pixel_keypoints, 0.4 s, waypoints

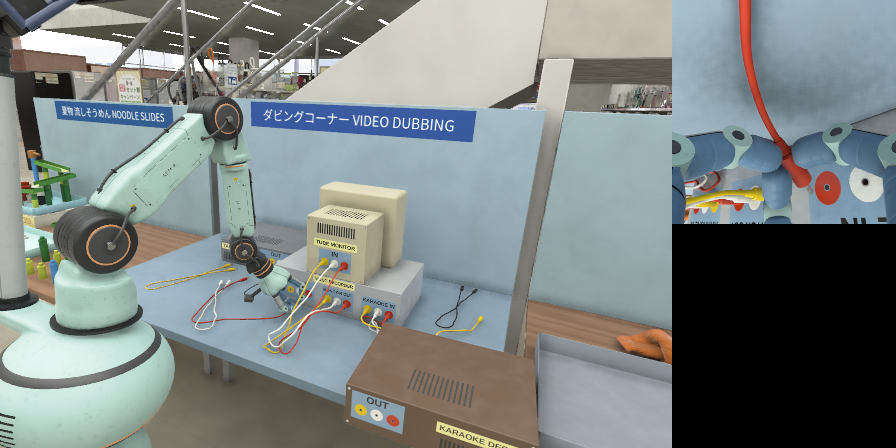R -120 245 1210, 54 73 42, 15 -58 80, 6, tips 0 -10 131, 12 8 132, -10 1 130. Base. Camera 622, 4 -96 -29

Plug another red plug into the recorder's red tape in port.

R442580511465621517465614511t500504496i489492492m509499494
